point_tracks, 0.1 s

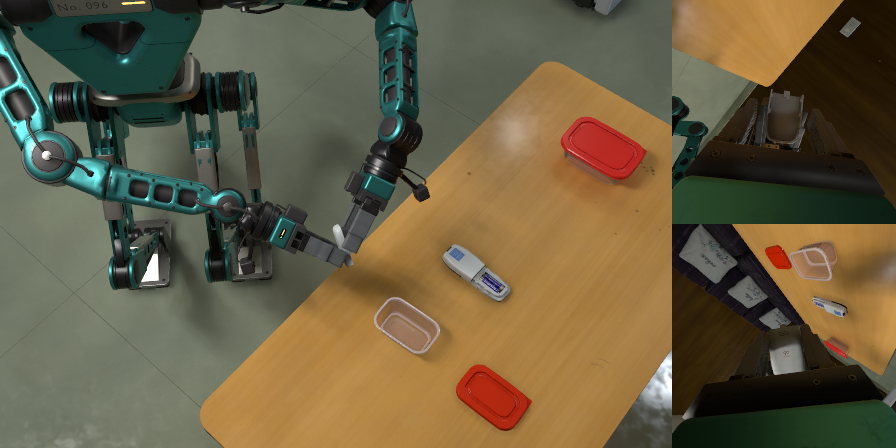R 0 54 1324, 89 42 18, -13 -14 98, 46. L 21 29 1324, -43 90 8, 13 15 -98, 72. Camera 1367, -1 -52 -85
0: (273.6, 225.3, 1.302)
1: (337.7, 257.2, 1.291)
2: (332.9, 250.3, 1.356)
10: (377.1, 177.8, 1.315)
11: (351.1, 243.8, 1.279)
12: (343.5, 235.0, 1.369)

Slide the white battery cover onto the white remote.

0: (273.6, 225.2, 1.302)
1: (337.4, 256.5, 1.296)
2: (333.3, 250.6, 1.352)
10: (377.2, 177.4, 1.315)
11: (351.3, 243.3, 1.279)
12: (343.7, 234.6, 1.369)
